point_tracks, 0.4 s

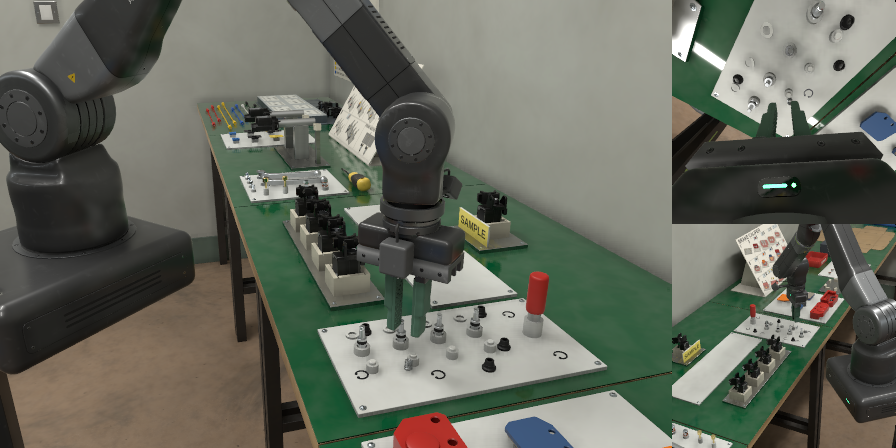R 83 114 677, 0 93 36, 85 19 -49, 20. Base. Camera 406, 0 -94 -35
0: (410.1, 225.2, 0.634)
1: (390.2, 315.6, 0.687)
2: (420.8, 324.9, 0.667)
base: (0.000, 0.000, 0.000)

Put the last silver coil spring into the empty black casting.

0: (413.9, 233.8, 0.624)
1: (393.5, 325.6, 0.676)
2: (425.4, 334.4, 0.658)
